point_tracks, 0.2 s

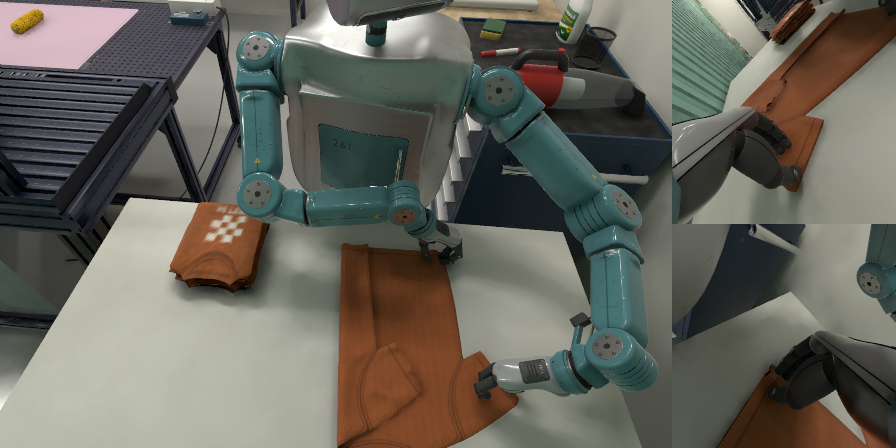R 233 76 899, -1 64 77, 100 3 -1, 18, tips 16 31 123, 21 63 125, 4 65 125. L 302 305 708, -1 64 77, 100 3 0, 30, tips 15 -24 124, 21 -69 125, 4 -69 125. Base. Camera 751, 1 -64 -77
0: (446.2, 222.8, 0.806)
1: (426.0, 255.2, 0.899)
2: (442.2, 255.7, 0.898)
3: (0.016, 0.031, 0.123)
4: (0.021, 0.063, 0.125)
5: (0.004, 0.065, 0.125)
10: (523.3, 364.2, 0.616)
11: (511.3, 387.5, 0.708)
12: (484.3, 386.7, 0.708)
13: (0.015, -0.024, 0.124)
14: (0.021, -0.069, 0.125)
15: (0.004, -0.069, 0.125)
base: (0.000, 0.000, 0.000)

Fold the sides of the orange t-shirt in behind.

0: (444.2, 223.9, 0.808)
1: (427.9, 256.3, 0.900)
2: (436.4, 256.5, 0.900)
3: (0.018, 0.051, 0.116)
4: (0.020, 0.050, 0.120)
5: (0.004, 0.057, 0.123)
10: (519.6, 364.9, 0.619)
11: (505.8, 387.8, 0.711)
12: (483.9, 387.2, 0.712)
13: (0.015, -0.029, 0.124)
14: (0.021, -0.065, 0.125)
15: (0.004, -0.065, 0.125)
